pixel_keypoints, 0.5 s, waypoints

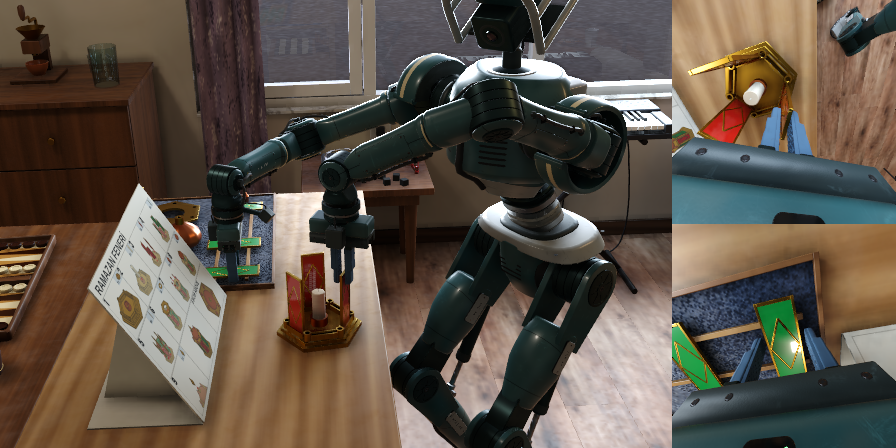R -222 98 1835, 4 90 43, 6 42 -90, 56. L 14 97 1573, 3 91 42, 94 11 -31, 11. Base. Camera 880, -3 -91 -42

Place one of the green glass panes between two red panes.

R393491500398561488398570513 L504488500 B500500500
